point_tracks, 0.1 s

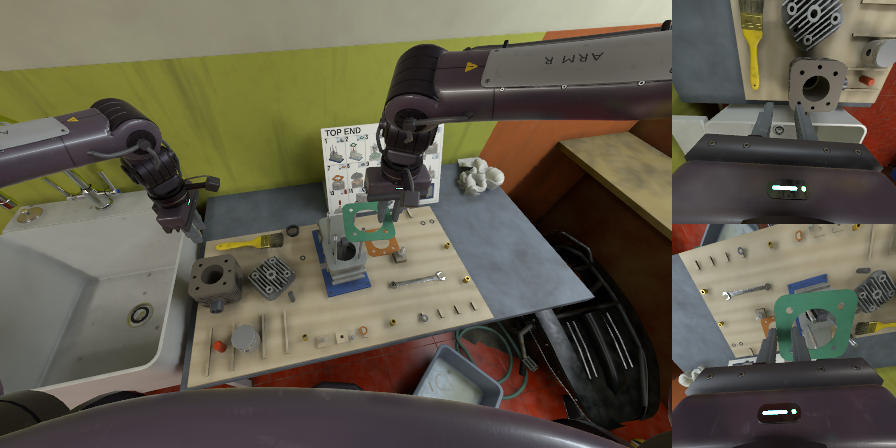R 112 -18 545, 1 61 80, -100 7 -4, 20. L -339 20 621, -1 61 79, 14 78 -60, 30. Base. Head 3 52. Camera 1495, 0 -61 -79
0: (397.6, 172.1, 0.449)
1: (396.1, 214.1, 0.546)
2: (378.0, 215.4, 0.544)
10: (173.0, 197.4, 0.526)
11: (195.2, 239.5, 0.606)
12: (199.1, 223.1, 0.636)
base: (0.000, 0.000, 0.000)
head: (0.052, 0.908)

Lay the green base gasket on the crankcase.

0: (381.1, 175.6, 0.445)
1: (377.4, 217.2, 0.541)
2: (368.4, 218.8, 0.539)
10: (173.1, 197.4, 0.526)
11: (195.3, 239.5, 0.606)
12: (199.2, 223.1, 0.636)
head: (0.051, 0.908)
